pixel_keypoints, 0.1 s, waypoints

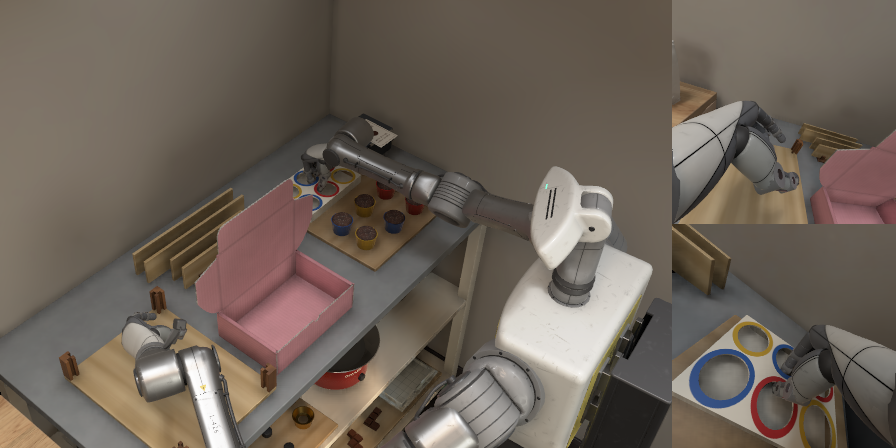R -55 -106 2302, -3 74 67, -78 -44 45, 0, tips 16 36 134, 17 59 136, 7 47 80, -11 44 71. L -336 196 1692, 31 -9 95, 91 30 -27, 34, tips 13 -16 134, 16 -85 136, 6 -47 80, -11 -44 72. Base. Camera 1501, 4 -74 -67

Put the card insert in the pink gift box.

R480385498481439499477436498t501507499i501494499m500500496r500500497 L298665500343654500318638501t500500500i500500500m500500499r500501500 B500500500
